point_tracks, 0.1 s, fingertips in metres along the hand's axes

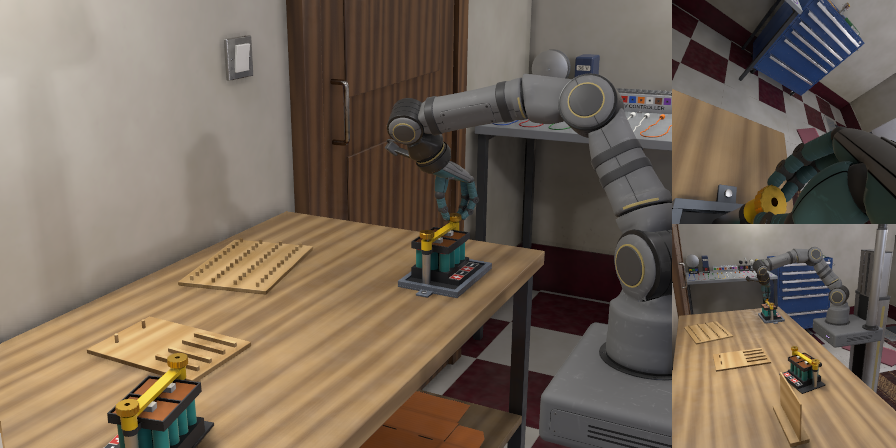R 222 -19 1581, 3 95 30, 91 -15 38, 20, tips 13 23 104, 20 55 105, 5 55 105. Base. Camera 573, -3 -95 -30
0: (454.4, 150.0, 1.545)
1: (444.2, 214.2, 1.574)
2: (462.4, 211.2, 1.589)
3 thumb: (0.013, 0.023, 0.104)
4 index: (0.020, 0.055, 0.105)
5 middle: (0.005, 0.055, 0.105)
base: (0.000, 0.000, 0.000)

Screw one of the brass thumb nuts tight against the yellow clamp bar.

0: (454.3, 150.2, 1.545)
1: (447.7, 214.0, 1.576)
2: (458.7, 211.9, 1.587)
3 thumb: (0.013, 0.025, 0.103)
4 index: (0.020, 0.054, 0.105)
5 middle: (0.005, 0.054, 0.104)
